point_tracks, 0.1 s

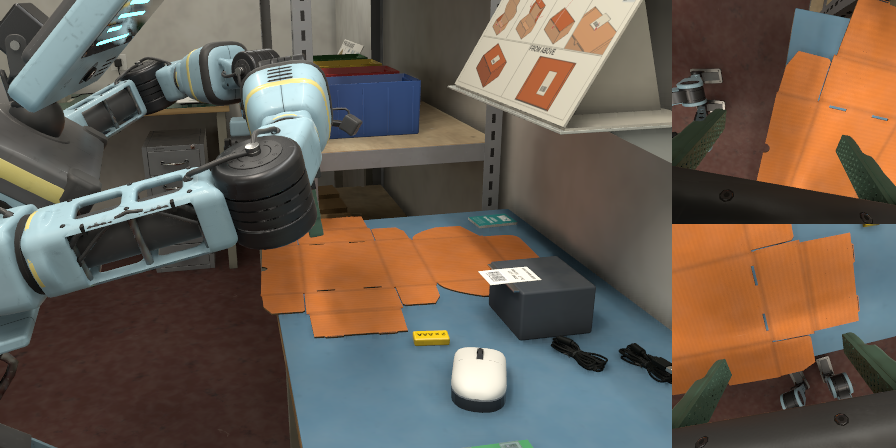R -37 -13 1051, 17 92 34, 11 33 -94, 110. L -135 -80 1289, 3 95 32, 99 -6 8, 109. Base. Camera 474, -3 -95 -32
0: (296.3, 139.4, 1.010)
1: (307.8, 202.0, 1.112)
2: (314.6, 228.5, 0.990)
10: (259.5, 117.3, 1.251)
11: (297.6, 178.8, 1.294)
12: (229.3, 182.3, 1.283)
base: (0.000, 0.000, 0.000)

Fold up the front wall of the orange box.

0: (317.2, 154.0, 1.053)
1: (325.8, 214.1, 1.150)
2: (333.4, 239.0, 1.037)
10: (257.0, 128.1, 1.255)
11: (284.7, 189.8, 1.297)
12: (235.5, 191.8, 1.289)
